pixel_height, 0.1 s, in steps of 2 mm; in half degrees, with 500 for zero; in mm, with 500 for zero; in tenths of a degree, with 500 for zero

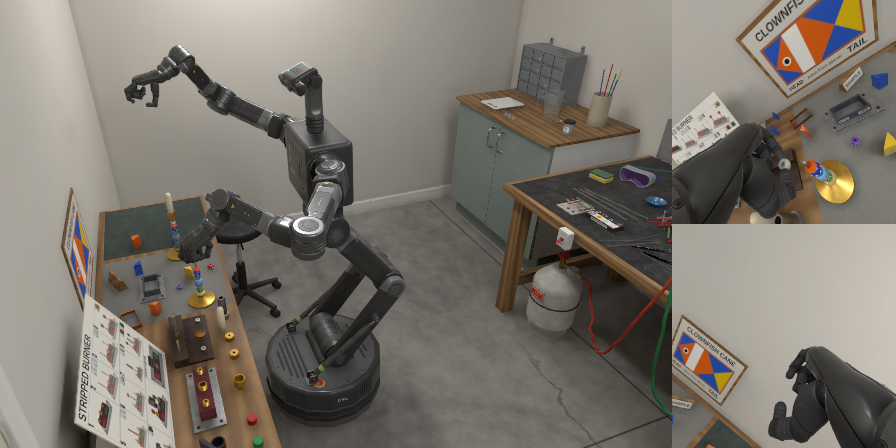R -679 560 1747, -32 90 -29, -78 -42 -45, 22, tips 16 21 106, 17 72 108, 6 43 74, -10 40 66, -22 39 60. L -444 926 1332, -4 100 -2, 86 5 50, 4, tips 18 -33 106, 18 -59 108, 6 -45 65, -10 -42 58, -22 -41 52. Base. Camera 1943, -1 51 86, 100 1 0

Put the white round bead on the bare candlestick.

R139105691500500500501i500500500m500500499l500500500 L194260507500500500496t501498499i501505498m500500500r501501501l500500500 B500500500
